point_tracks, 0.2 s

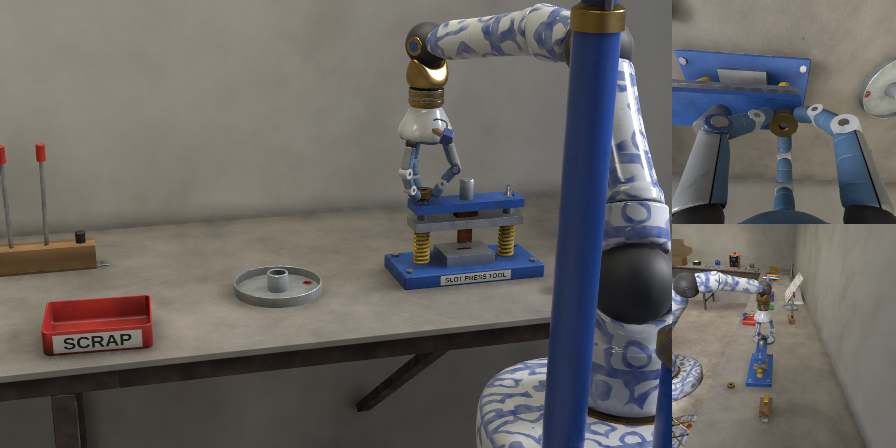R 151 -59 1751, 0 95 32, -98 -7 19, 27, tips 0 -22 145, 19 10 145, -18 11 144. Base. Camera 657, 0 -95 -32
0: (424.5, 121.0, 1.712)
1: (435.9, 189.9, 1.746)
2: (408.9, 188.2, 1.755)
3: (0.000, -0.022, 0.145)
4: (0.019, 0.010, 0.145)
5: (-0.018, 0.011, 0.144)
base: (0.000, 0.000, 0.000)

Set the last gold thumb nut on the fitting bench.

0: (424.6, 121.1, 1.713)
1: (431.2, 188.5, 1.756)
2: (413.7, 190.0, 1.747)
3: (0.000, -0.013, 0.140)
4: (0.003, 0.001, 0.137)
5: (-0.003, 0.004, 0.136)
